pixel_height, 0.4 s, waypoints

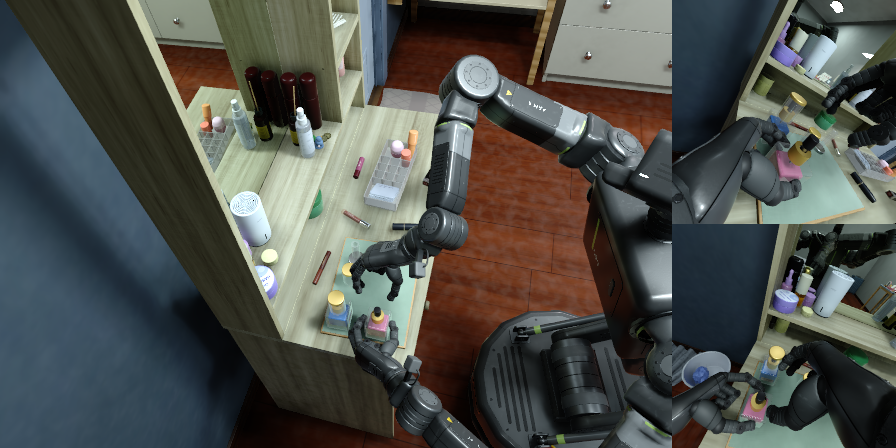R -7 998 510, -15 95 -29, -93 -3 37, 52, tips 15 13 125, 24 80 125, 6 81 125, -10 40 66, -21 39 60. L -7 1099 478, 16 34 93, 99 0 -17, 47, tips 16 -15 124, 24 -77 125, 6 -78 126, -10 -43 56, -22 -41 51. Base. Camera 1154, -7 82 56, 100 9 0

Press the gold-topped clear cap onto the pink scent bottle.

R356264145521447500499t500500500i500500500m500500500r500500500l500500500 L376323055500500500485t502483497i499509498m500509498r500500500l500500500 B500500500
